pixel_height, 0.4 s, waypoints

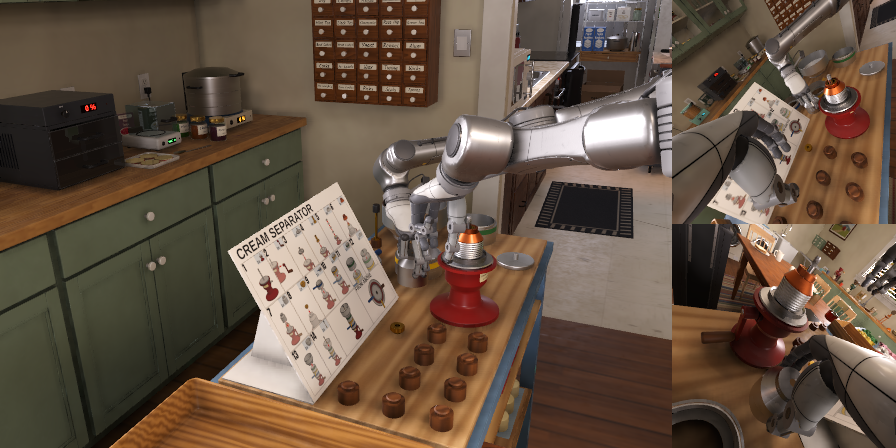R 163 593 1287, 0 100 1, 26 1 -97, 64, tips 12 9 134, 26 90 136, 7 90 136, -11 44 63. L 166 413 963, 0 100 0, 42 0 -91, 46, tips 13 -19 133, 26 -82 135, 7 -81 135, -11 -43 71. Base. Camera 679, -1 35 93, 100 2 0

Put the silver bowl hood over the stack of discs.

R424227185499502500484t501531495i498484498m499485497r500502498 L439247266500500500500t500500500i500500500m500500500r500500500 B500500500
